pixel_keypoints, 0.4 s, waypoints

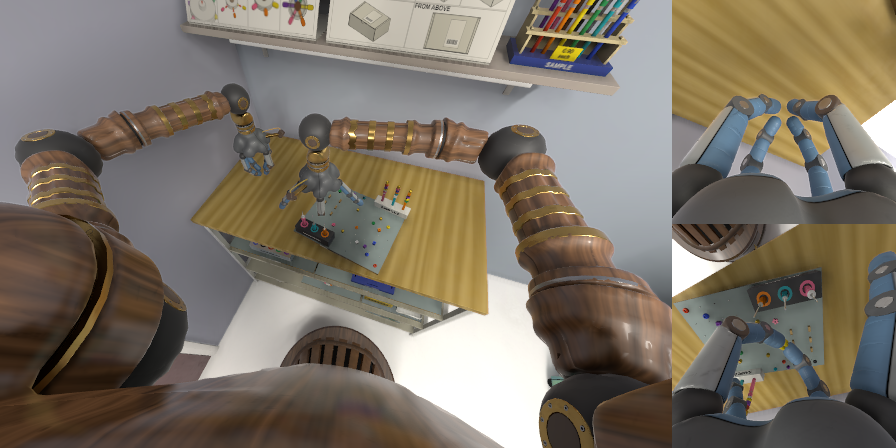R -49 -64 769, -1 54 84, -6 -84 54, 4, tips 0 -12 163, 132 0 168, 0 12 163, -133 0 168. L -302 -224 913, 0 54 84, 87 41 -27, 19, tips 0 20 179, 20 0 179, 0 -19 179, -19 0 179. Base. Camera 1611, 0 -54 -84

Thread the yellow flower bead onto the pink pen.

R502439630502473619502469610t500502499i500500500m500496497r495500496 L416380500428418502423415498i500500500m500500500r500500500 B500500500
